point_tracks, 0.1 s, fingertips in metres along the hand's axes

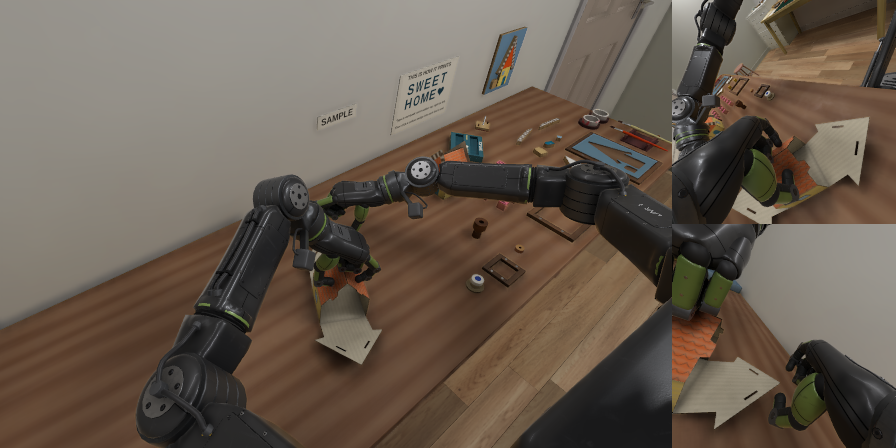R -14 10 899, -50 70 51, -87 -40 -30, 22, tips 17 21 106, 17 72 107, 6 44 74, -10 40 66, -21 39 59. L 15 108 759, -6 74 67, -98 9 -18, 20, tips 17 -21 106, 17 -73 107, 5 -40 64, -10 -40 66, -21 -39 60. Base. Camera 670, 6 -74 -67
0: (358.3, 185.4, 0.838)
1: (337.1, 231.3, 0.906)
2: (319.9, 223.6, 0.893)
3 thumb: (0.017, 0.021, 0.106)
4 index: (0.017, 0.072, 0.107)
5 middle: (0.006, 0.044, 0.074)
6 ring: (-0.010, 0.040, 0.066)
7 little: (-0.021, 0.039, 0.059)
10: (348.3, 234.9, 0.678)
11: (332.1, 284.3, 0.756)
12: (354.1, 281.6, 0.763)
13 thumb: (0.017, -0.021, 0.106)
14 index: (0.017, -0.073, 0.107)
15 middle: (0.005, -0.040, 0.064)
16 ring: (-0.010, -0.040, 0.066)
17 little: (-0.021, -0.039, 0.060)
base: (0.000, 0.000, 0.000)

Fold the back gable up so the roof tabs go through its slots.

0: (350.2, 190.4, 0.847)
1: (331.5, 233.9, 0.920)
2: (314.4, 228.2, 0.905)
3 thumb: (0.017, 0.022, 0.106)
10: (348.3, 235.5, 0.679)
11: (332.1, 284.9, 0.756)
12: (354.3, 282.1, 0.764)
